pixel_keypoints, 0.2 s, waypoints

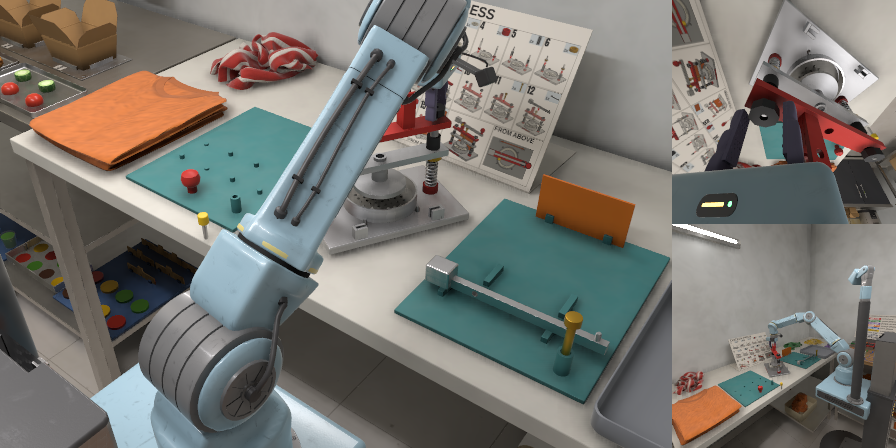R 158 -185 1171, 3 81 59, -43 54 -72, 41. Base. Camera 1580, -2 -81 -59

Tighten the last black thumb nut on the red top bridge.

R604228498598320501601345496 B500501500
